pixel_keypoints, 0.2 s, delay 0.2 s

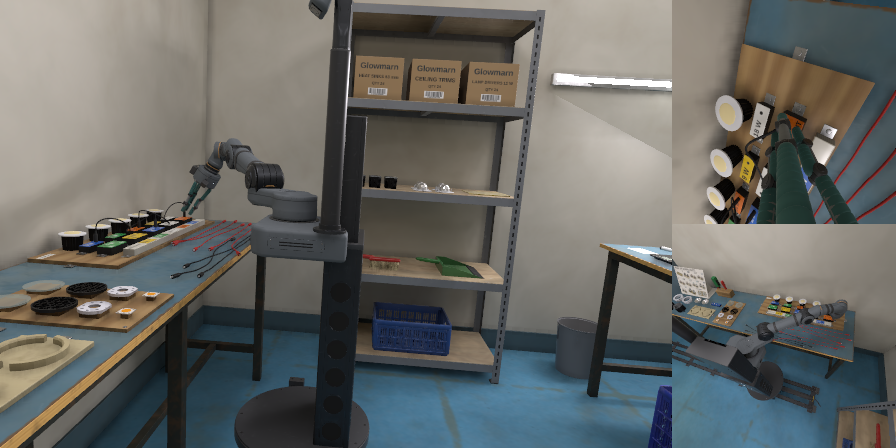R -638 -63 2003, -55 81 17, 47 14 87, 24. Base. Camera 1124, 6 -99 -16

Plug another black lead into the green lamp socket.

R370431494 B500500500
